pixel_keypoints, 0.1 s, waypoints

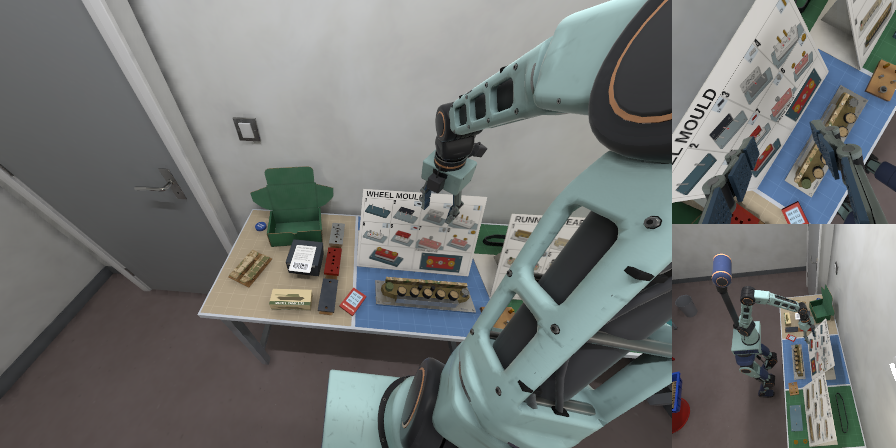R 290 -41 638, 23 53 81, 64 55 -54, 66. Base. Head 6 46. Camera 747, 0 -70 -72

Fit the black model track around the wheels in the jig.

R607434500 B500463500 E500498
